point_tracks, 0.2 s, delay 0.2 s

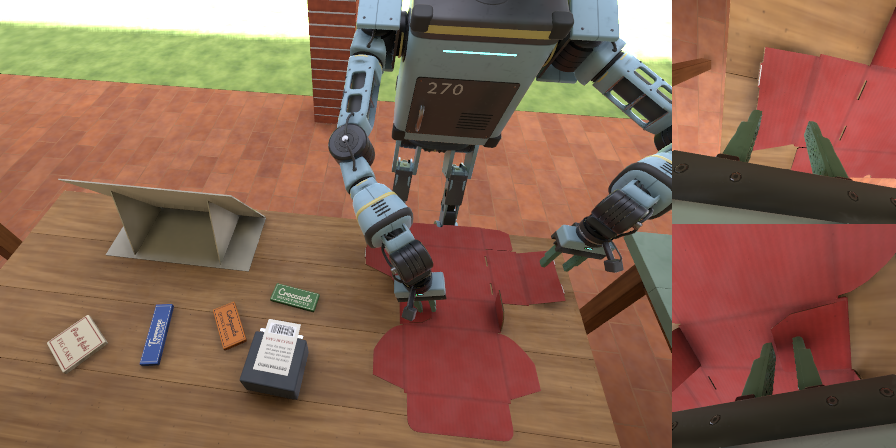R 226 206 904, 33 62 71, -94 13 33, 22. L 554 100 909, -14 60 79, -98 -18 -4, 50. Base. Camera 867, 0 -62 -79
0: (417.1, 281.2, 0.819)
1: (434.0, 305.0, 0.897)
2: (417.0, 305.9, 0.911)
10: (588.2, 235.4, 0.815)
11: (541.9, 260.4, 0.908)
12: (568.7, 265.3, 0.911)
base: (0.000, 0.000, 0.000)

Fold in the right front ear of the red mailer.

0: (422.5, 275.3, 0.800)
1: (439.1, 299.7, 0.880)
2: (421.7, 300.7, 0.893)
10: (588.2, 236.3, 0.815)
11: (541.9, 261.0, 0.909)
12: (568.7, 265.9, 0.911)
